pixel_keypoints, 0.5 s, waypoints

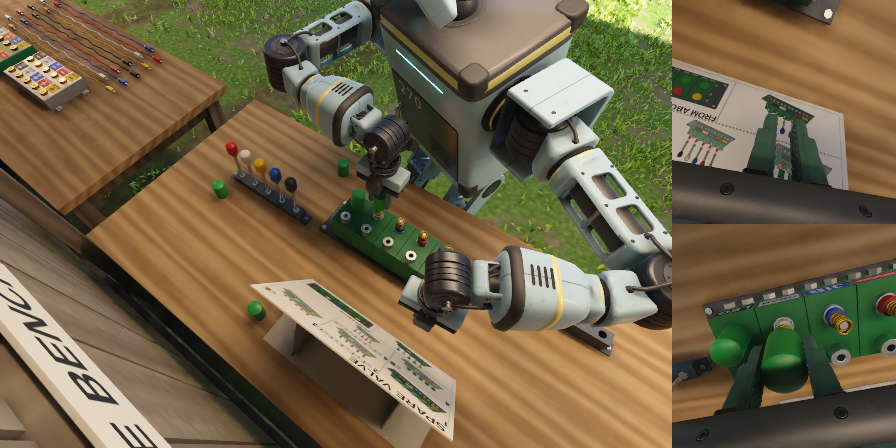R 108 -60 893, 4 52 85, 80 49 -34, 35. L 176 194 736, 3 52 85, 85 43 -29, 14. Base. Camera 904, -3 -52 -85

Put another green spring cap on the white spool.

R545424521539466513545472526 L598611500 B500500500
